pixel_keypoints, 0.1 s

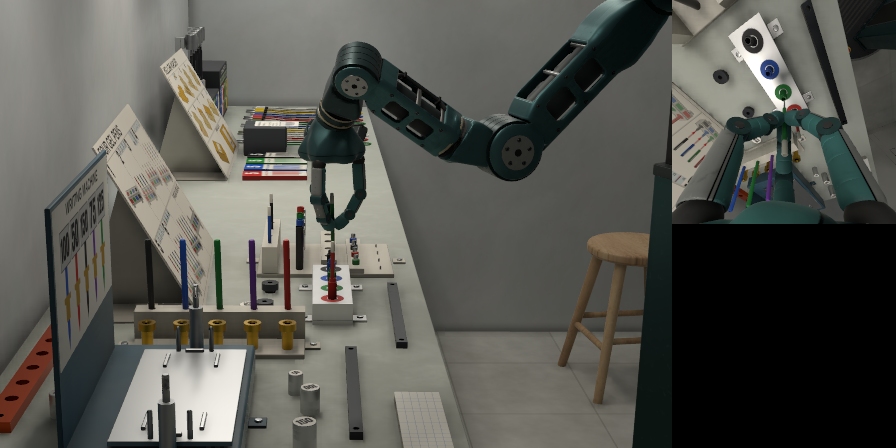R -5 -6 1699, 1 97 24, 53 20 -83, 1, tips 0 -8 152, 8 4 152, -9 5 152. Base. Camera 564, 1 -97 -25

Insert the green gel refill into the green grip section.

R496379501493493499498497502t500507497i490497495m510495494 B500500500
